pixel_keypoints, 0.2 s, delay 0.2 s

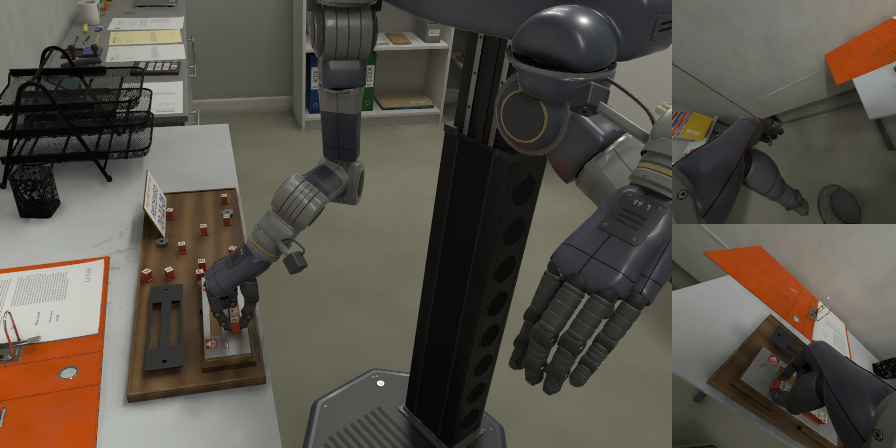R -169 161 973, -4 84 54, -96 11 -25, 3, tips 17 32 125, 16 57 126, 7 44 66, -10 42 59, -21 41 53. L 202 95 516, -4 84 54, 80 -30 52, 96, tips 15 12 123, 21 -106 124, 4 -106 125, -13 -107 122, -28 -104 102. Base. Camera 1461, 4 -84 -54

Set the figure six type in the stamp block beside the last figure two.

R392558495403642497391645499t502508498i501495498m500500500r500500500l500500500 L767488499766624499688704499 B500500500
